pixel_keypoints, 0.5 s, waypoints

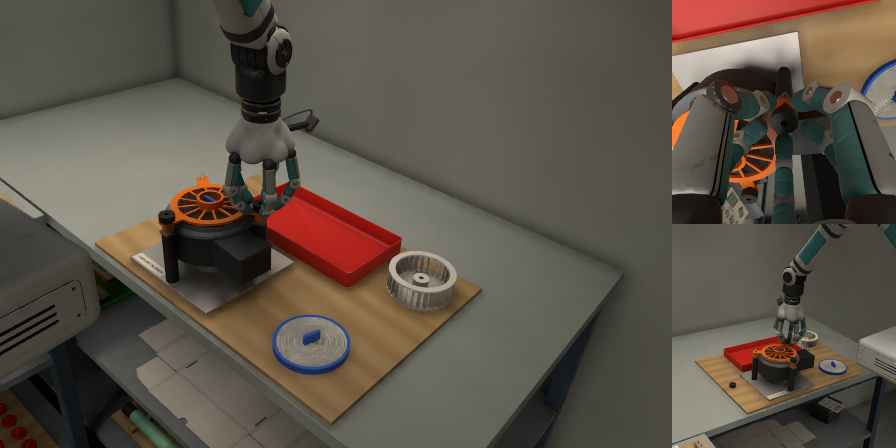R -124 -37 974, -7 84 53, -26 50 -83, 34, tips 0 -24 146, 23 -8 146, 15 20 147, -15 21 147, -23 -8 146. Base. Camera 652, 7 -84 -53

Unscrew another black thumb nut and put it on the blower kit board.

R424364500428457494420474506t500508501i493502500m496494500r505493500l506502500 B500500500
